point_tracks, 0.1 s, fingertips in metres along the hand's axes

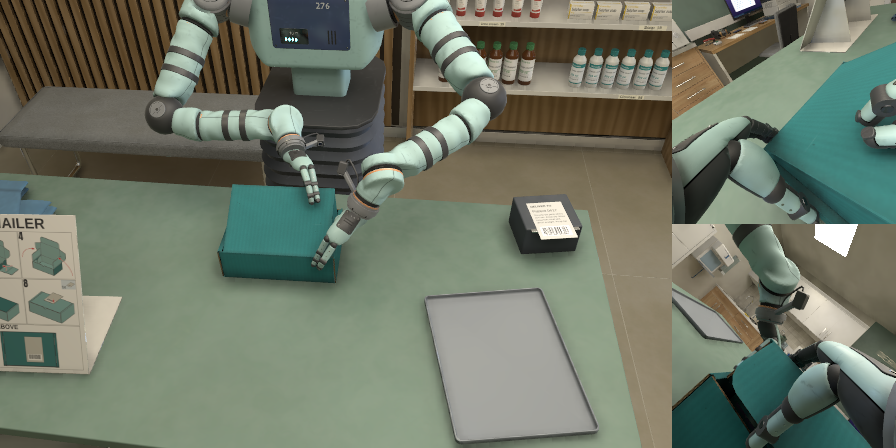R -52 -55 1341, 20 98 8, 19 4 -98, 81, tips 11 -11 103, 17 88 105, 3 90 105. L -14 45 1296, -25 44 86, 50 -70 51, 81, tips 10 8 104, 17 -93 103, 4 -90 105. Base. Camera 967, -4 -75 -67
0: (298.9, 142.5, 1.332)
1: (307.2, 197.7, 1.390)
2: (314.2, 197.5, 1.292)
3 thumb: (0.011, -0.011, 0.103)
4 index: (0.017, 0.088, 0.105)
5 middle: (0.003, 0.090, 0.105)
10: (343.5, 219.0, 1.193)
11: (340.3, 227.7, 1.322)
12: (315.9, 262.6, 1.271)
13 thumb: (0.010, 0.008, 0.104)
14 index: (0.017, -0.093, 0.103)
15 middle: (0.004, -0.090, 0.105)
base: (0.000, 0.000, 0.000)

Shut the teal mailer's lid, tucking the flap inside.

0: (297.5, 144.4, 1.300)
1: (304.8, 198.8, 1.366)
2: (312.5, 202.6, 1.271)
3 thumb: (0.011, -0.001, 0.105)
4 index: (0.017, 0.089, 0.104)
10: (343.1, 219.1, 1.195)
11: (339.1, 229.1, 1.321)
12: (316.8, 260.9, 1.275)
13 thumb: (0.013, 0.006, 0.104)
14 index: (0.018, -0.084, 0.106)
15 middle: (0.004, -0.089, 0.105)
